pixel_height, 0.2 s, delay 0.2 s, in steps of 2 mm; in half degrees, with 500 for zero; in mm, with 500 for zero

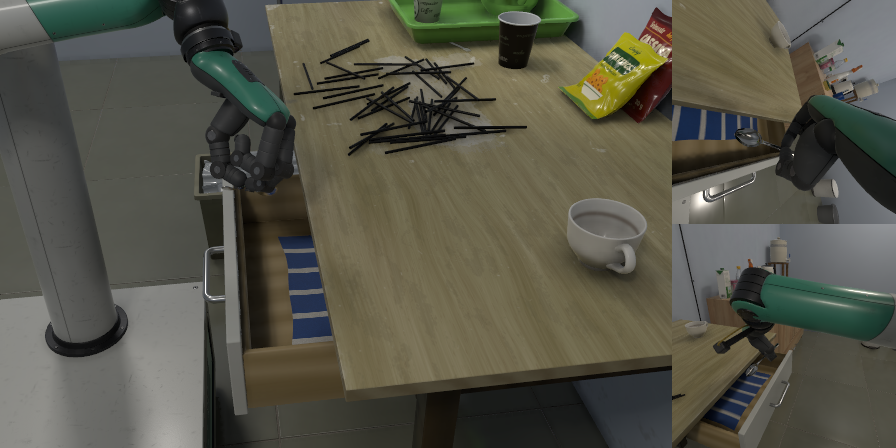R -114 457 745, -18 90 -40, 85 -6 -52, 0, tips 24 46 133, 28 65 135, 9 54 84. Camera 1255, 0 56 83, 100 0 0

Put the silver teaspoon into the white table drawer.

R237206388482522484500t501503499i500498499m500501500
